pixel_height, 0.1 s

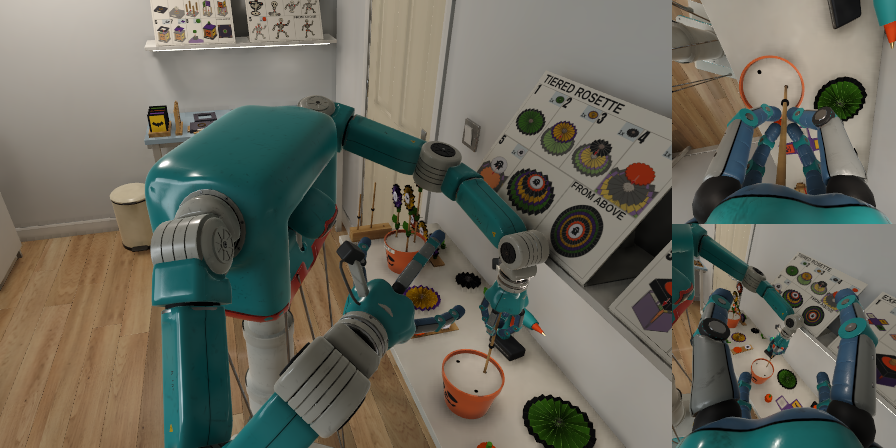R 99 376 481, 51 7 86, 79 37 -49, 126, tips 0 -73 123, 72 0 123, 0 72 123, -72 0 123. L 354 720 752, -3 100 6, 72 -2 70, 14, tips 0 14 123, 14 0 123, 0 -13 123, -13 0 123. Base. Camera 953, 1 52 85, 100 -1 0

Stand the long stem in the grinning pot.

L495326232500500500502t500501500i501500500m500499500r499500500 B500500500
